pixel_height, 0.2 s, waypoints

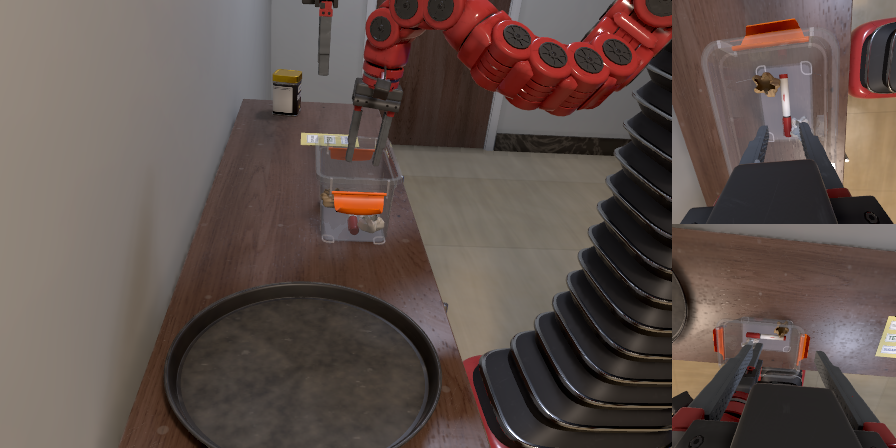R -9 242 1067, 0 100 0, -4 0 100, 80. L 73 397 1014, -13 99 2, 99 13 4, 39. Camera 533, 3 47 88, 100 -6 0

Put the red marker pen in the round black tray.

R322061291 L355186075499500489500
